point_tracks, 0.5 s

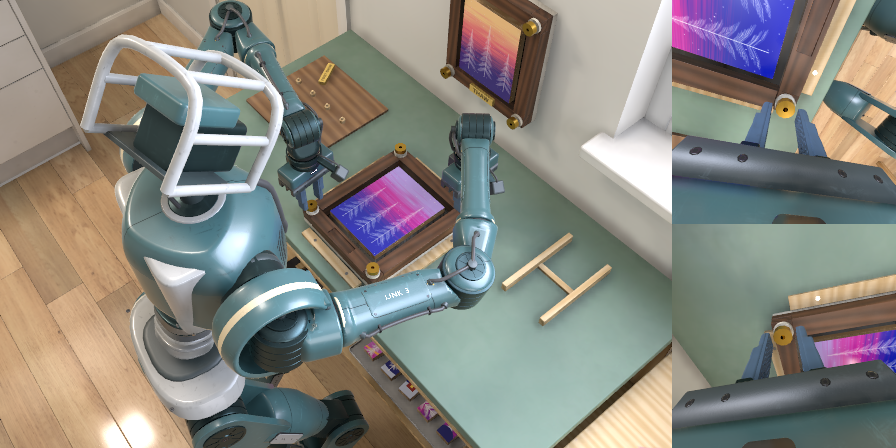R 267 -49 1481, 7 58 81, -77 55 -33, 32. L -53 -53 1512, 6 59 80, -74 57 -36, 31. Base. Camera 1261, -7 -59 -81
0: (470.0, 161.0, 1.383)
1: (474.1, 192.2, 1.489)
2: (456.2, 205.8, 1.472)
10: (304.2, 159.6, 1.416)
11: (300.5, 204.4, 1.503)
12: (318.8, 190.7, 1.522)
base: (0.000, 0.000, 0.000)

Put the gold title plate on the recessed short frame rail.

0: (476.4, 207.3, 1.293)
1: (480.3, 237.1, 1.398)
2: (461.3, 252.1, 1.382)
10: (308.2, 114.7, 1.478)
11: (309.9, 162.8, 1.560)
12: (317.3, 145.7, 1.589)
